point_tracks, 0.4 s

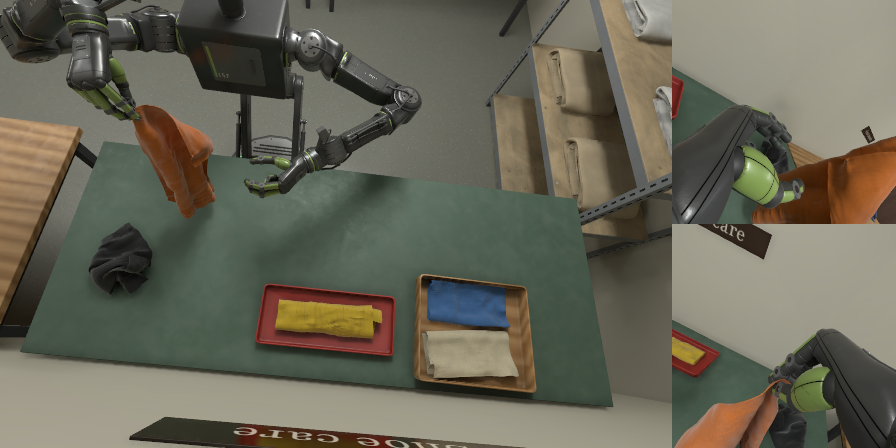R -406 -217 633, 16 63 76, -3 78 -63, 0, tips 15 41 124, 25 49 125, 6 44 125, -10 43 56, -22 42 51. L -213 -131 817, -99 -12 -3, 10 -93 35, 47, tips 15 -16 124, 24 -77 126, 6 -78 125, -10 -40 66, -22 -39 60. Base. Camera 1005, 8 -33 -94
0: (83.4, 50.0, 0.541)
1: (131.8, 110.2, 0.639)
2: (127.4, 115.9, 0.627)
3: (0.015, 0.041, 0.124)
4: (0.025, 0.049, 0.125)
5: (0.006, 0.044, 0.125)
6: (-0.010, 0.043, 0.056)
7: (-0.022, 0.042, 0.051)
10: (298.5, 177.4, 0.820)
11: (254.1, 160.2, 0.828)
12: (249.0, 183.2, 0.805)
13: (0.015, -0.016, 0.124)
14: (0.024, -0.077, 0.126)
15: (0.006, -0.078, 0.125)
16: (-0.010, -0.040, 0.066)
17: (-0.022, -0.039, 0.060)
base: (0.000, 0.000, 0.000)

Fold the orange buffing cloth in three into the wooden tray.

0: (86.1, 47.7, 0.534)
1: (133.6, 109.4, 0.632)
2: (128.7, 115.1, 0.619)
3: (0.021, 0.080, 0.101)
4: (0.018, 0.030, 0.115)
5: (0.003, 0.028, 0.113)
7: (-0.021, 0.041, 0.051)
10: (297.5, 177.2, 0.824)
11: (253.1, 159.3, 0.828)
12: (248.0, 182.3, 0.805)
14: (0.024, -0.078, 0.126)
16: (-0.010, -0.040, 0.065)
17: (-0.021, -0.039, 0.060)
